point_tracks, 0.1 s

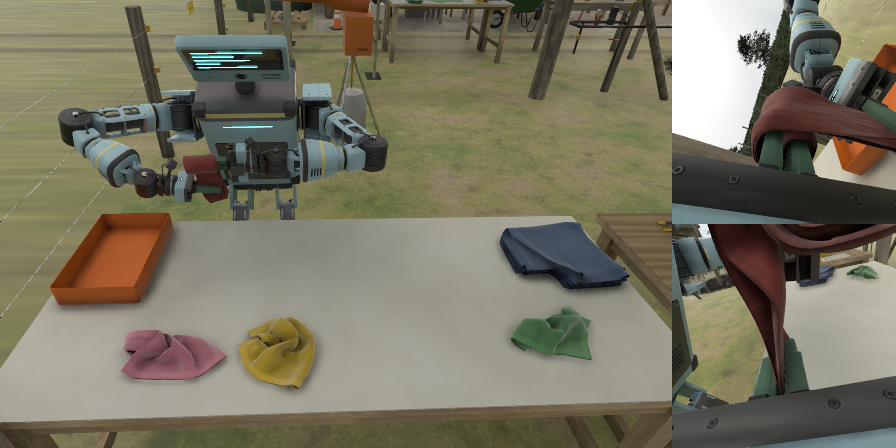R -377 -113 1344, 97 6 25, 17 57 -80, 4. L -386 -177 1251, -98 6 -16, -7 73 68, 4. Base. Camera 931, 1 -81 -58
0: (176.0, 184.5, 1.315)
1: (216.2, 185.5, 1.354)
2: (215.8, 189.4, 1.334)
10: (245.6, 161.6, 1.270)
11: (204.7, 166.4, 1.259)
12: (203.5, 159.6, 1.242)
base: (0.000, 0.000, 0.000)

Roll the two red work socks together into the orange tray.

0: (175.4, 183.7, 1.313)
1: (215.8, 185.0, 1.351)
2: (215.4, 188.3, 1.334)
10: (245.6, 161.9, 1.271)
11: (204.7, 165.6, 1.259)
12: (203.6, 160.4, 1.242)
